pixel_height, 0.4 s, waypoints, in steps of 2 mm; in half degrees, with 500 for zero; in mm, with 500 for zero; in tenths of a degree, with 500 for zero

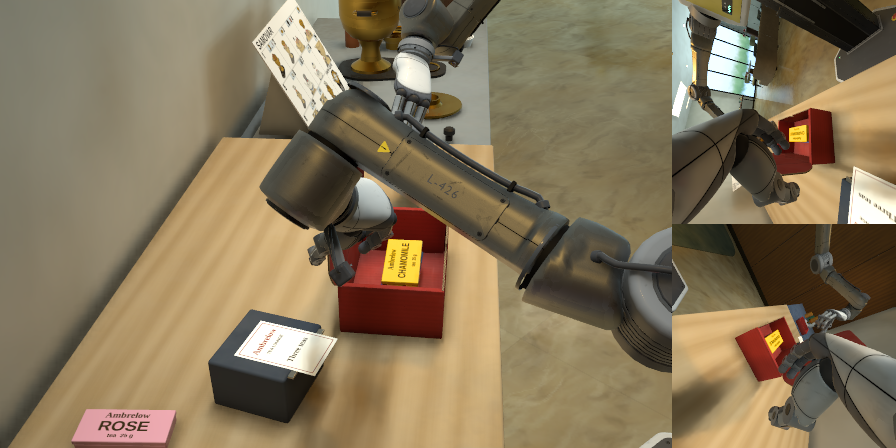R 81 559 1217, -44 89 -15, 9 -12 -99, 52, tips 13 17 134, 25 85 135, 6 85 135, -12 85 131. L -15 512 794, -34 81 48, -81 0 -58, 51, tips 13 -17 134, 25 -84 135, 6 -85 135, -11 -85 131. Base. Camera 1493, -2 51 86, 100 4 0

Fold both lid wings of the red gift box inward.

R379126486505449519501t499500500i500500500m500500500r500500500 L340249490500500500501t500500500i500500500m500500500r500501500 B500500500
